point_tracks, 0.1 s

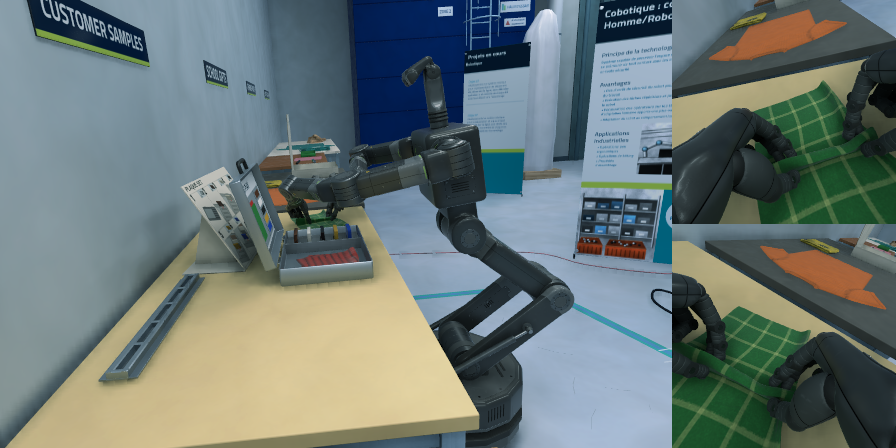R -23 -32 1749, -32 93 19, -38 -31 87, 12, tips 15 26 124, 25 52 126, 7 55 125, -10 40 66, -21 39 59. L -115 -15 1713, 38 80 45, 38 31 -87, 11, tips 16 -31 125, 24 -56 125, 6 -59 125, -10 -40 66, -22 -39 60. Base. Camera 1245, -7 -96 -26
0: (338.8, 187.9, 1.726)
1: (331.0, 216.4, 1.735)
2: (328.1, 214.2, 1.763)
3: (0.015, 0.026, 0.124)
4: (0.025, 0.052, 0.126)
5: (0.007, 0.055, 0.125)
6: (-0.010, 0.040, 0.066)
7: (-0.021, 0.039, 0.059)
10: (293.9, 194.5, 1.659)
11: (307.8, 220.4, 1.700)
12: (305.3, 218.1, 1.727)
13: (0.016, -0.031, 0.125)
14: (0.024, -0.056, 0.125)
15: (0.006, -0.059, 0.125)
16: (-0.010, -0.040, 0.066)
17: (-0.022, -0.039, 0.060)
base: (0.000, 0.000, 0.000)

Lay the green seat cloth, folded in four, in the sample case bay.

0: (338.8, 188.2, 1.726)
1: (330.6, 216.3, 1.740)
2: (328.8, 214.9, 1.758)
3: (0.017, 0.056, 0.114)
4: (0.020, 0.037, 0.120)
5: (0.006, 0.045, 0.120)
6: (-0.010, 0.040, 0.063)
7: (-0.020, 0.039, 0.056)
10: (293.8, 195.2, 1.659)
11: (307.3, 220.6, 1.704)
12: (305.7, 219.1, 1.722)
13: (0.015, -0.036, 0.125)
14: (0.024, -0.052, 0.125)
15: (0.007, -0.056, 0.125)
16: (-0.010, -0.040, 0.067)
17: (-0.021, -0.039, 0.059)
